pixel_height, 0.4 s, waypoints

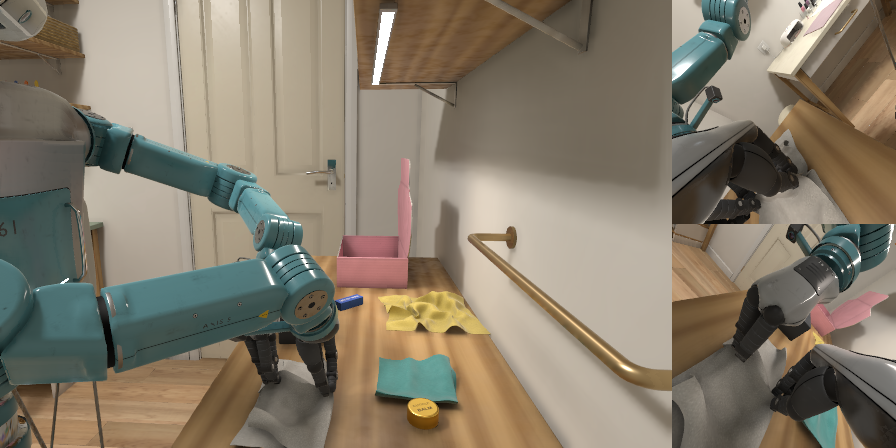R -18 341 538, 15 99 2, 12 -4 99, 0, tips 14 39 125, 21 51 126, 5 44 124. L -102 341 562, 14 99 -5, 13 4 99, 0, tips 14 -37 125, 21 -49 125, 5 -49 126. Base. Camera 378, 0 19 98, 100 0 0

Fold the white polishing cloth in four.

R323371054500500500501t502511497i499492497m500500500 L269362055t501485495i499509497m500504498 B500500500
